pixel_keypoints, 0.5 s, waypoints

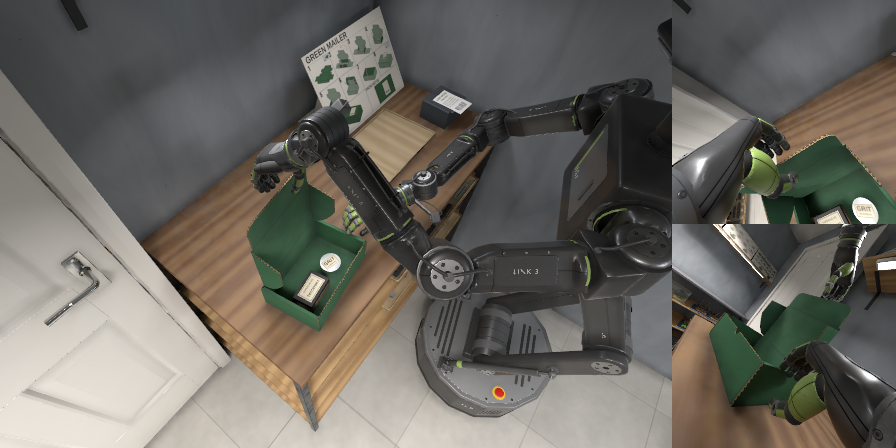R 57 19 1017, -62 66 43, -66 -14 -74, 42, tips 15 19 124, 21 79 125, 4 74 125, -12 75 122, -27 77 109. L -108 -83 789, -1 58 81, 88 39 -26, 33, tips 15 -23 124, 21 -71 126, 4 -71 126, -13 -72 122, -28 -74 109. Base. Camera 1770, 0 -58 -82

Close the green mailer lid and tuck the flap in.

R549468508525513503514511515t500500500i500488499r500500500l500500500 L439382517456450514439440512t500495500i500507500m500506500r500506500l500506500 B500500500
